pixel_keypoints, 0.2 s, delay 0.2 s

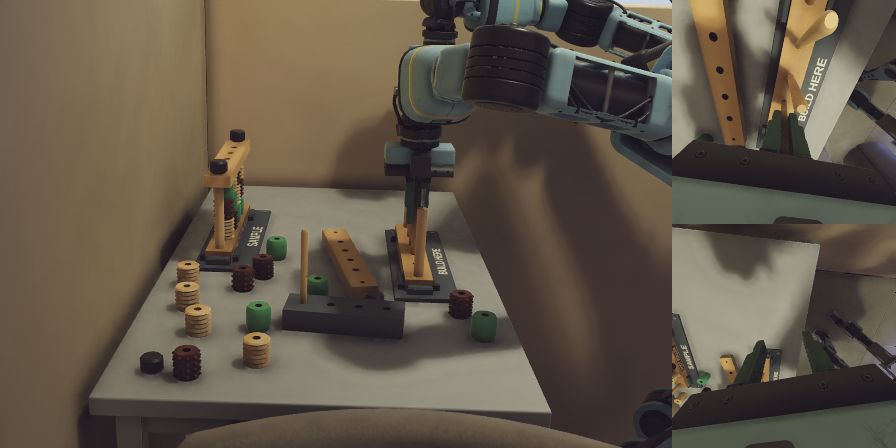R 199 -235 1642, -3 95 31, 95 -6 30, 50. L 133 -14 1362, -2 95 31, 100 3 0, 9. Base. Camera 504, 3 -95 -31

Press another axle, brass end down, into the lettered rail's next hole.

R601235500 L581397504584501504572500504 B500500500
